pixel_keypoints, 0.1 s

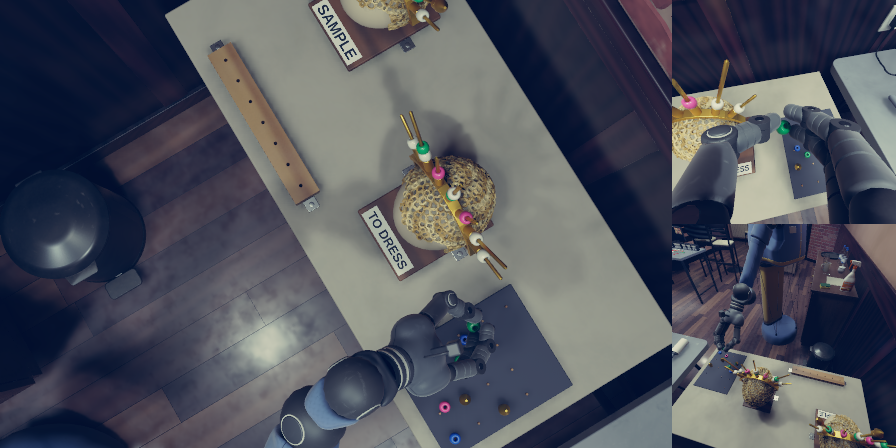R 205 152 1243, 69 -21 69, 30 96 -1, 6, tips 0 -15 176, 15 9 176, -15 18 178. Base. Camera 1520, -1 -9 -100

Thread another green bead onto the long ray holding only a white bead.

R586692483632631482637650483t500504499i500500500m500493497 B500500500
